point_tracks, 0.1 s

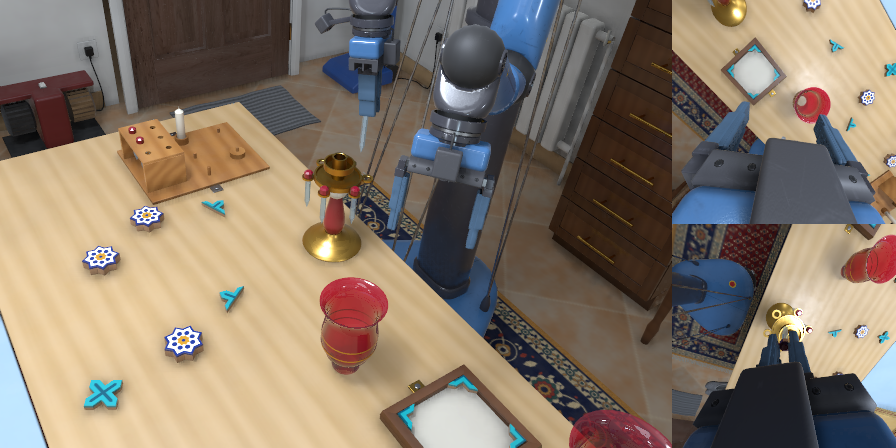R 58 -202 1076, 0 87 48, -31 46 -83, 16. L 128 5 829, -17 92 35, -96 -24 17, 94. Base. Camera 843, 7 -76 -64
0: (370.5, 34.6, 1.018)
1: (371.4, 102.5, 1.091)
2: (365.8, 108.9, 1.061)
10: (452.5, 139.1, 0.788)
11: (389.9, 216.7, 0.839)
12: (474.3, 237.1, 0.820)
base: (0.000, 0.000, 0.000)

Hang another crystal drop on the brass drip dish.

0: (377.3, 49.1, 1.015)
1: (378.1, 113.7, 1.094)
2: (374.7, 121.6, 1.067)
10: (452.5, 139.1, 0.788)
11: (389.8, 216.6, 0.839)
12: (474.2, 237.1, 0.820)
